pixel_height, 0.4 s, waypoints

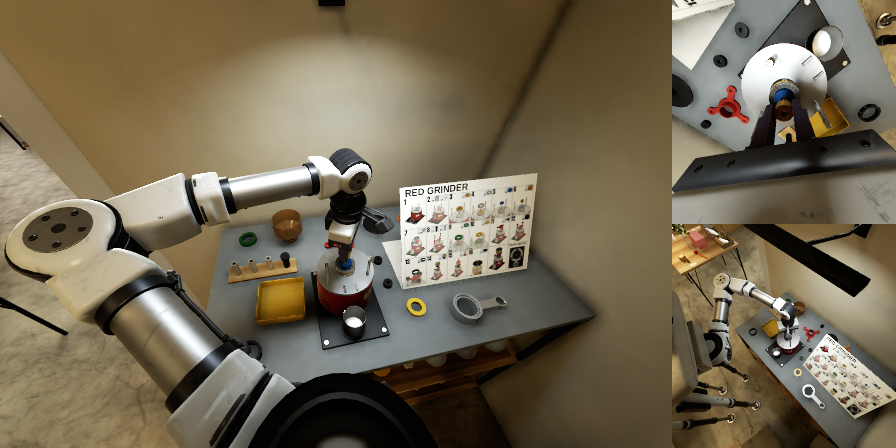R 23 447 370, 0 100 0, -31 0 -95, 23. Base. Head 4 44. Camera 634, 0 69 72, 100 0 0

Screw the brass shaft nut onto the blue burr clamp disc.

R345252183500500500489 B501500500 E496501
